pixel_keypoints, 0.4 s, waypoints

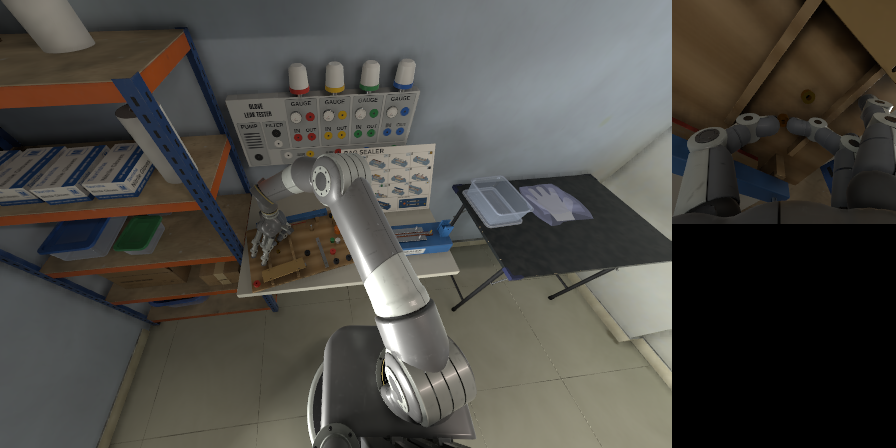R -254 80 986, -6 67 74, -58 58 -58, 8, tips 0 -18 157, 30 103 172, 0 14 159, -30 103 172. Base. Camera 1683, 0 -61 -79

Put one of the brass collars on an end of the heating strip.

R443487460448516461445518469t500502499i500497501m500497499r500497502 B500500500
